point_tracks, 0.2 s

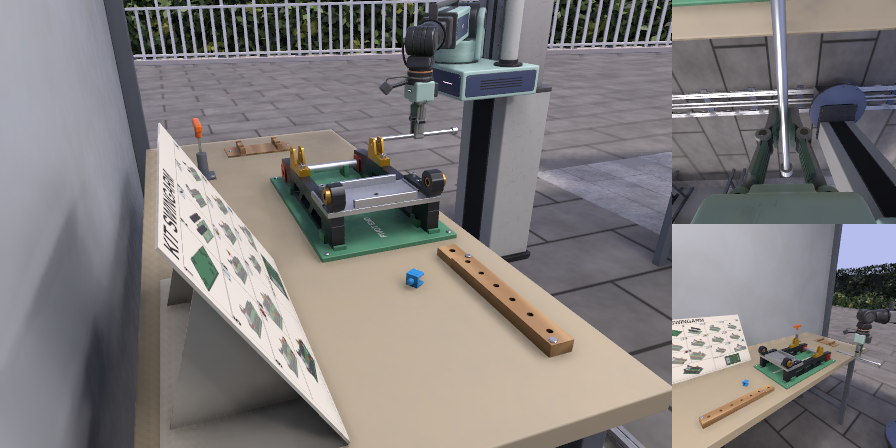R 215 -244 1326, 2 90 43, -31 -40 86, 11. Base. Camera 1237, -3 -90 -43
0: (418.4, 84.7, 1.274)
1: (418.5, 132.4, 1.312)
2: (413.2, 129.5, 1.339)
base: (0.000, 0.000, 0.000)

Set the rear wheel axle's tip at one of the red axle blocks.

0: (431.3, 93.1, 1.257)
1: (430.4, 140.6, 1.300)
2: (426.8, 138.7, 1.317)
